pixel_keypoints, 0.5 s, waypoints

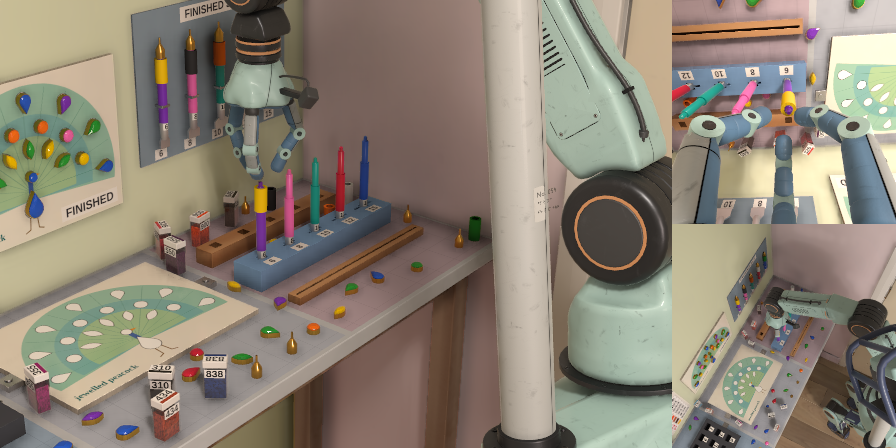R -103 -82 1533, -1 91 41, -95 13 -30, 26, tips 0 -22 146, 18 10 146, -18 10 146. Camera 733, 2 -91 -41

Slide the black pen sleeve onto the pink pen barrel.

R438238551450359547415355555t500499500i502501500m499501500
